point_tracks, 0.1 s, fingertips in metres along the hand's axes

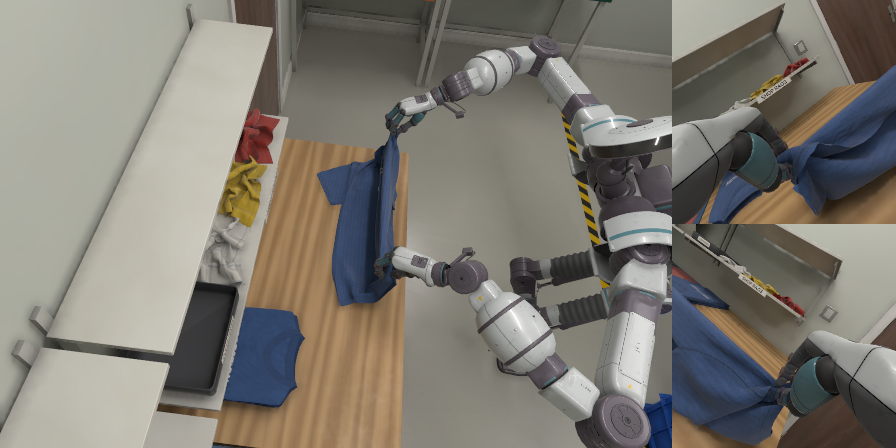R 210 -329 1768, -45 58 68, -87 -11 -49, 0, tips 22 49 151, 30 68 154, 6 68 153. L 151 139 1431, -42 39 82, 82 55 15, 3, tips 25 -49 152, 30 -73 155, 6 -72 154. Base. Camera 2194, 7 -58 -81
0: (413.9, 104.5, 1.687)
1: (397.1, 130.2, 1.773)
2: (392.5, 129.0, 1.763)
3 thumb: (0.022, 0.049, 0.151)
4 index: (0.030, 0.068, 0.154)
5 middle: (0.006, 0.068, 0.153)
10: (410.9, 257.5, 1.332)
11: (391.3, 273.9, 1.432)
12: (384.7, 269.4, 1.429)
13 thumb: (0.025, -0.049, 0.152)
14 index: (0.030, -0.073, 0.155)
15 middle: (0.006, -0.072, 0.154)
base: (0.000, 0.000, 0.000)

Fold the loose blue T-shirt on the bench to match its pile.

0: (416.0, 111.1, 1.707)
1: (399.8, 136.3, 1.795)
2: (395.2, 135.3, 1.785)
3 thumb: (0.024, 0.067, 0.144)
4 index: (0.029, 0.054, 0.148)
5 middle: (0.006, 0.063, 0.151)
10: (414.0, 263.2, 1.353)
11: (394.6, 278.8, 1.453)
12: (389.0, 275.1, 1.450)
13 thumb: (0.024, -0.067, 0.144)
14 index: (0.029, -0.057, 0.149)
15 middle: (0.007, -0.065, 0.151)
